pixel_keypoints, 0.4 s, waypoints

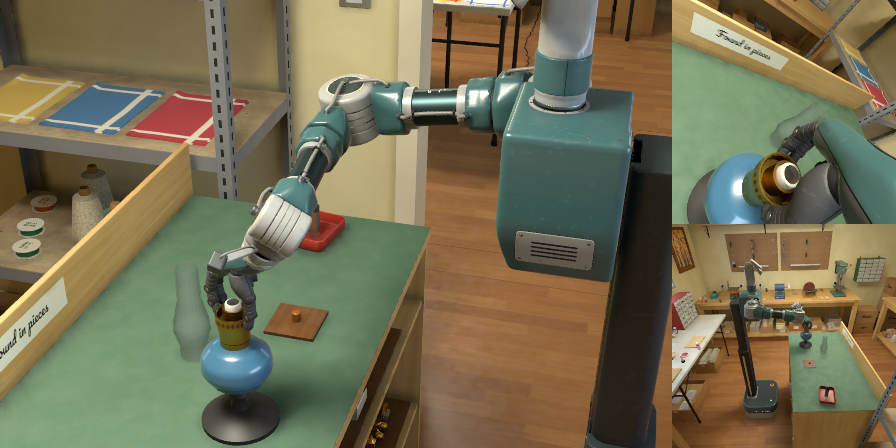R -161 141 1534, 1 87 49, -69 -35 63, 51, tips 15 13 124, 23 80 125, 6 79 126, -10 42 56, -22 42 51. Base. Camera 1084, -1 -87 -49

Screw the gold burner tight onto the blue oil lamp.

R393535500414646499382618500t500499500i500501500m500501500r500500500l501498501 B500499500
